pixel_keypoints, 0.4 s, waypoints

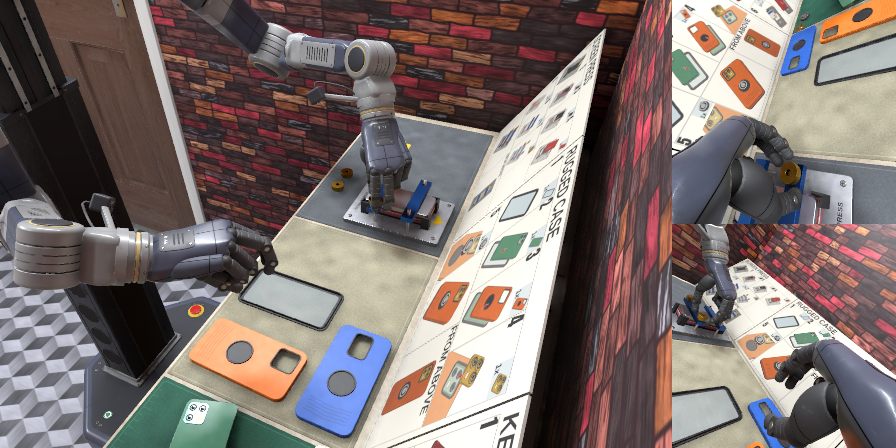R -116 67 680, 53 53 66, 80 -58 -18, 37, tips 15 20 125, 24 73 125, 6 73 125, -10 40 66, -21 39 59. L 72 -50 918, 3 75 66, -20 -64 74, 33, tips 15 -23 124, 24 -71 125, 6 -70 125, -10 -41 58, -22 -40 53. Base. Camera 635, -3 -75 -66

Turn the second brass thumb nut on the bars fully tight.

R349502500398589499429555501t500500500r500501500l500500500 L539373500525450492552465507t500500500i500499500m501499500r500501508l501501507 B500500500
